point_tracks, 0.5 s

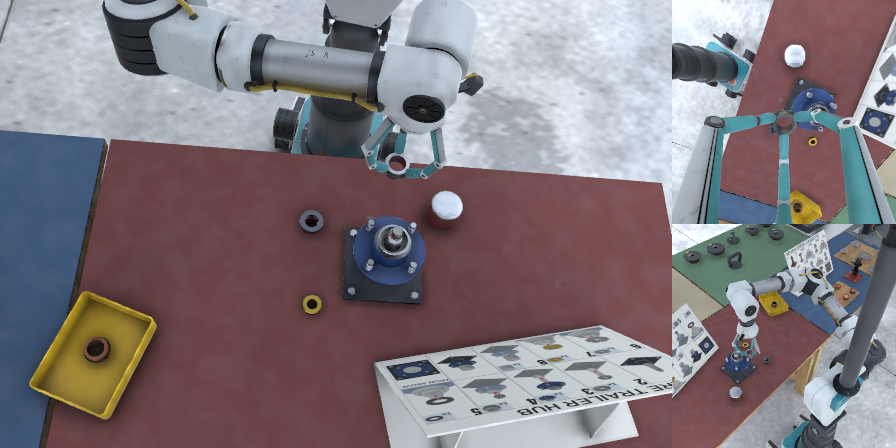R 96 -96 1030, -9 40 91, -15 90 -41, 31, tips 0 -21 198, 20 12 199, -19 11 198. Base. Camera 1116, 9 -41 -91
0: (411.4, 119.3, 0.920)
1: (398.4, 147.5, 1.040)
2: (394.8, 175.7, 1.019)
3: (0.000, -0.021, 0.198)
4: (0.020, 0.012, 0.199)
5: (-0.019, 0.011, 0.198)
base: (0.000, 0.000, 0.000)

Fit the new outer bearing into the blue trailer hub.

0: (417.0, 180.0, 0.903)
1: (402.8, 206.2, 1.020)
2: (400.0, 227.4, 1.005)
3: (0.000, 0.008, 0.187)
4: (-0.020, -0.012, 0.178)
5: (0.019, -0.011, 0.179)
